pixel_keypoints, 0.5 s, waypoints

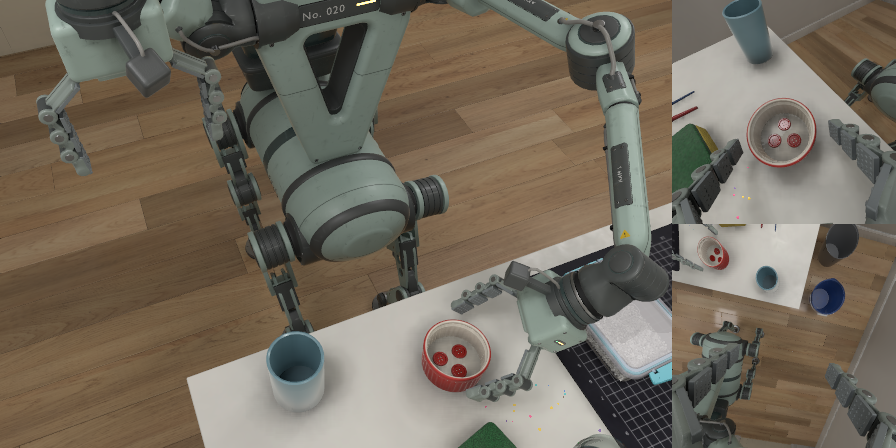R -182 -73 592, 0 62 79, -93 30 -23, 116. L 172 172 813, -67 47 57, -3 -79 61, 116. Camera 782, 0 -62 -79

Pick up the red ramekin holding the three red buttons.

R282235500 L693640511612644494625741525
